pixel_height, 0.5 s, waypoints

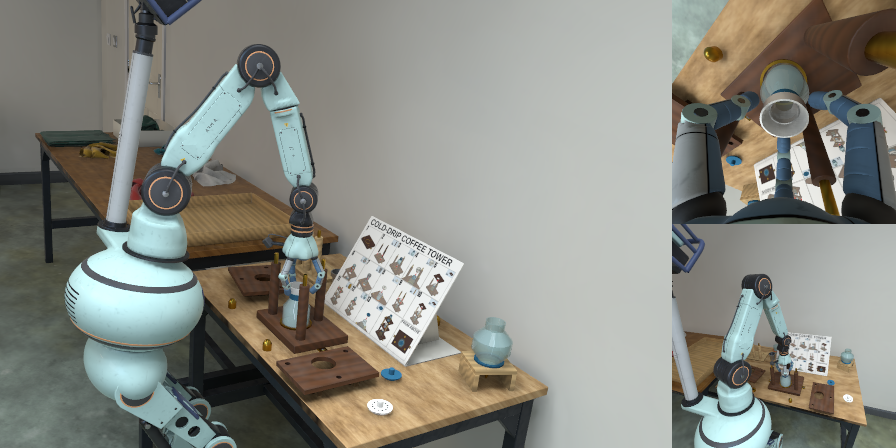R -38 707 1671, 1 100 0, 62 0 79, 62, tips 0 -39 146, 34 20 146, -34 20 146. Base. Camera 839, 3 30 95, 100 -9 0

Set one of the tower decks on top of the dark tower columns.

R298277157500502500544t500477500i520511500m481511500 B500500500
